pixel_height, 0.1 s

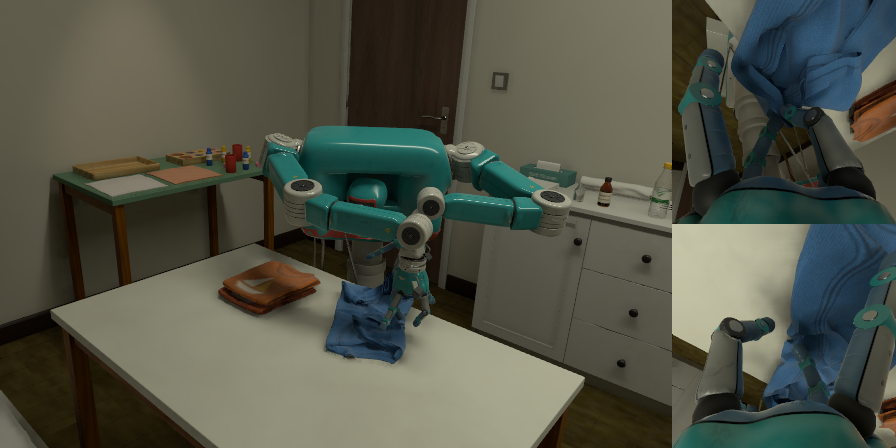R 187 613 1106, 0 100 -2, -72 2 69, 30, tips 0 -22 123, 96 0 109, 0 22 123, -97 0 108. L 175 583 1283, -33 94 7, -45 -9 -89, 0, tips 0 4 123, 76 0 121, 0 -8 121, -85 0 118. Base. Camera 655, 1 33 94, 100 -3 0

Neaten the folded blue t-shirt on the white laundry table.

R405312055500507500501t500500500i500500500m500500500r500500500 L395273073t500477483i500500500m500527479r499500500
